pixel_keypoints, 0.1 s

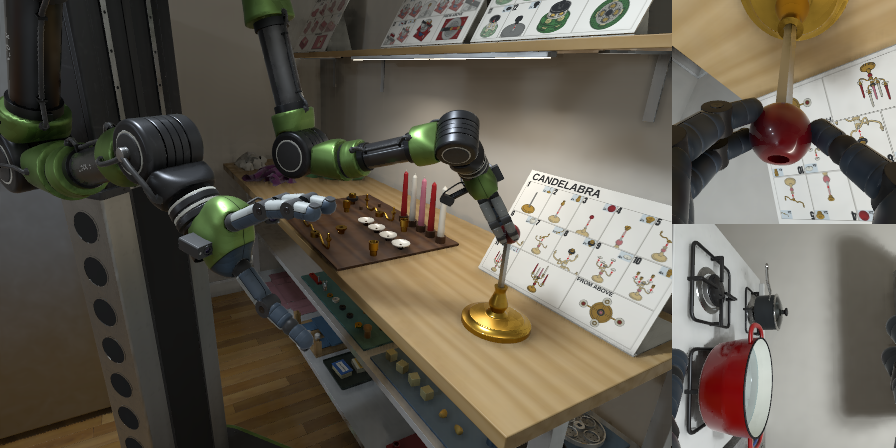R -29 51 409, 81 33 -48, 12 -90 -42, 126, tips 0 -75 146, 12 74 147, -12 74 147. L 342 14 856, 50 85 18, 22 -33 92, 31, tips 0 25 145, 12 -22 146, -12 -26 146. Base. Camera 535, 0 -93 -36

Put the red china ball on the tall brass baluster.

R385513500t500500500i500500500m500500500 L640434501665505493668514509t500489497i500506498m500513496 B500500500
